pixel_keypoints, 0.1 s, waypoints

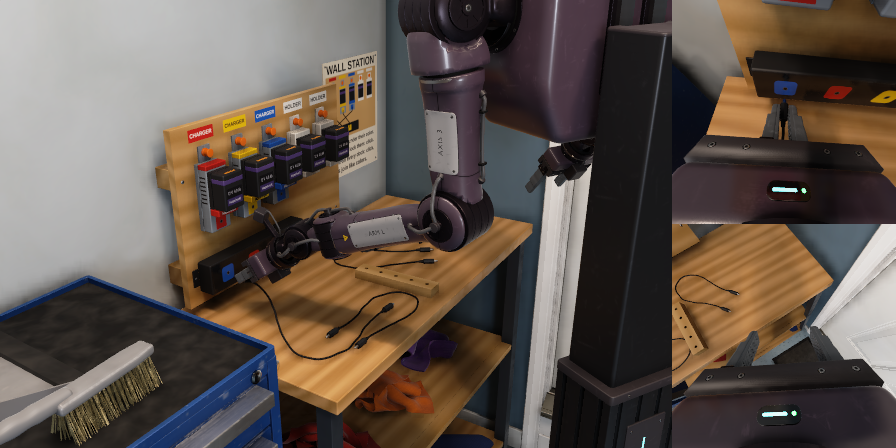R 477 -93 1528, -24 51 83, 90 -19 38, 74. L -193 109 1422, -65 39 66, 57 -32 75, 11. Base. Camera 719, -3 -93 -37

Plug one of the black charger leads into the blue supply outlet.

R735391499691443500723433500 L435539506405567503399572509 B500500500
